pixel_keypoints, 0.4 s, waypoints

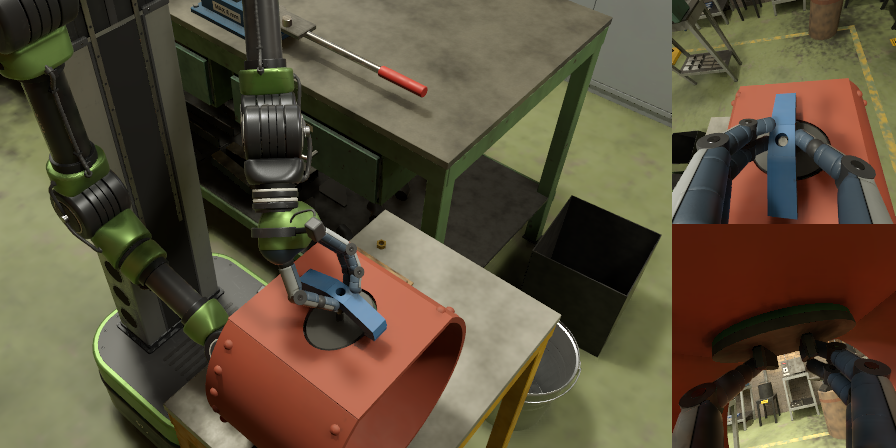R 4 157 1082, 61 0 -79, -57 69 -44, 43, tips 0 -27 143, 12 34 146, -12 32 147. L 5 94 1000, 60 74 31, -66 68 -33, 20, tips 0 18 144, 12 -17 146, -12 -19 146. Base. Camera 1169, 1 -68 -73

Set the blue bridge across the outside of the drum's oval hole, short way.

R457640496512633492493671498t500525491i500473493m500476492 L450520518497623520508605515t500477490i500519491m500526487 B500500500
